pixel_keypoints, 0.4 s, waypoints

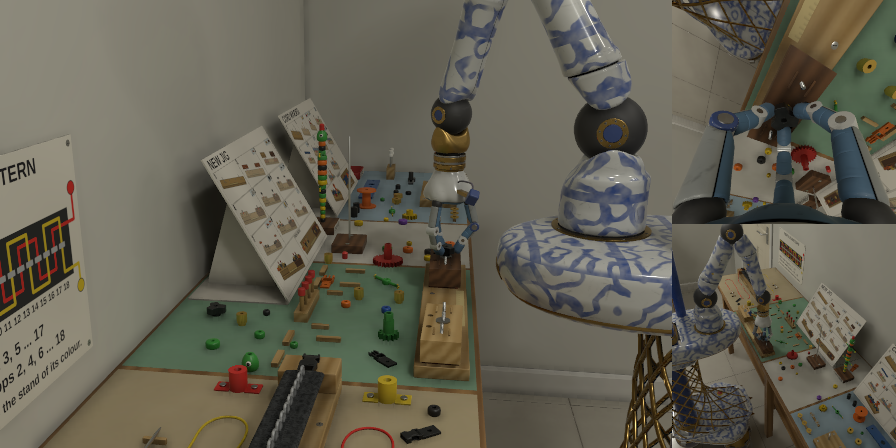R 211 41 1388, 0 96 27, -98 -5 18, 25, tips 0 -20 147, 18 11 147, -18 10 147. Base. Camera 503, -1 -96 -27

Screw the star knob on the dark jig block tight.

R611439500614534491603526509t500500499i499500499m501499500 B500500500
